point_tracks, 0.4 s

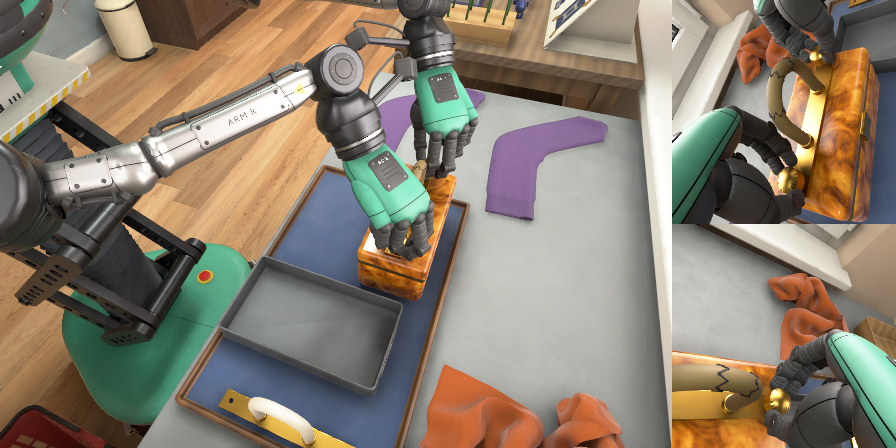R 81 17 527, 3 63 78, 65 58 -49, 18, tips 16 32 124, 24 64 125, 6 65 124, -10 41 64, -21 39 57. L 140 -94 615, 4 63 78, -28 -74 61, 21, tips 15 -29 124, 23 -64 125, 6 -64 125, -10 -40 66, -21 -39 59. Camera 1270, -3 -63 -78
0: (405.0, 169.4, 0.433)
1: (385.6, 227.3, 0.536)
2: (406.3, 244.2, 0.518)
3: (0.016, 0.032, 0.124)
4: (0.024, 0.064, 0.125)
5: (0.006, 0.065, 0.124)
6: (-0.010, 0.041, 0.064)
7: (-0.021, 0.039, 0.057)
10: (438.3, 93.6, 0.522)
11: (420.1, 153.8, 0.627)
12: (431.1, 170.7, 0.602)
13: (0.015, -0.029, 0.124)
14: (0.023, -0.064, 0.125)
15: (0.006, -0.064, 0.125)
16: (-0.010, -0.040, 0.066)
17: (-0.021, -0.039, 0.059)

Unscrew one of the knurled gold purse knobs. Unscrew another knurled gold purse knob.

0: (405.9, 169.5, 0.433)
1: (387.3, 235.6, 0.527)
2: (404.1, 236.5, 0.525)
3: (0.017, 0.050, 0.118)
4: (0.022, 0.054, 0.123)
5: (0.006, 0.056, 0.121)
6: (-0.009, 0.041, 0.059)
7: (-0.020, 0.040, 0.054)
10: (438.6, 93.7, 0.520)
11: (419.1, 159.1, 0.618)
12: (431.8, 165.2, 0.609)
13: (0.017, -0.049, 0.118)
14: (0.022, -0.055, 0.122)
15: (0.006, -0.053, 0.121)
16: (-0.010, -0.040, 0.060)
17: (-0.020, -0.040, 0.055)
